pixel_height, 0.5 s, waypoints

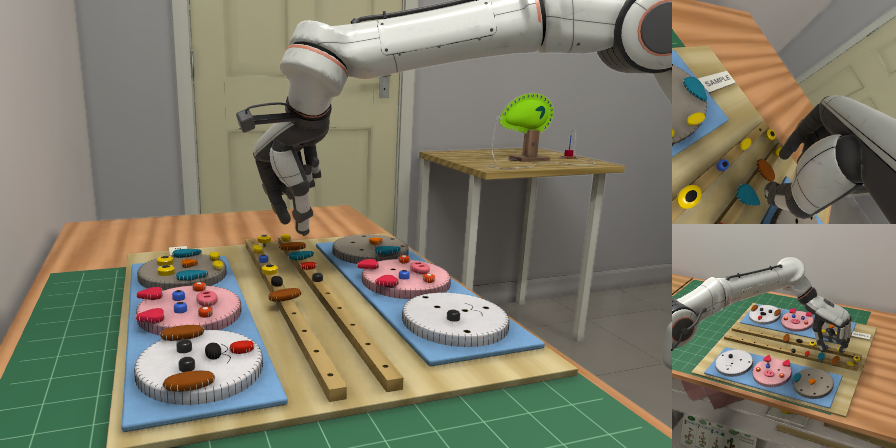R -70 240 916, 16 98 14, -53 -4 85, 22, tips 21 36 177, 21 98 178, 9 62 105, -14 57 94, -30 55 84. Base. Camera 321, 0 26 96, 100 -1 0

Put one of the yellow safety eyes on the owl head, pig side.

R264212072490488522501t500500500i500500500m500500500r500500500l500500500 B500500499
